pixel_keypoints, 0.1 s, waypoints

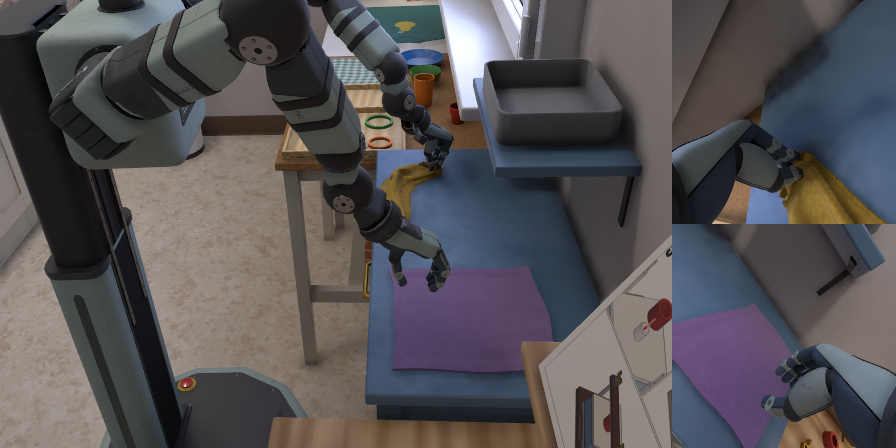R 123 83 1009, 6 83 56, 100 -7 -1, 30, tips 12 18 104, 18 61 105, 3 61 106, -11 61 102. L 232 -134 1498, 5 82 56, -90 28 -34, 0, tips 12 -25 105, 19 -37 104, 4 -39 106, -10 -38 103. Base. Camera 1537, -6 -83 -56

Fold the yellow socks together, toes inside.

R580482500565581500594578500t500500500i500500500m500500500r500499500 L595324482591399483597397482t502478493i498506497m500506497r500500500 B501500500
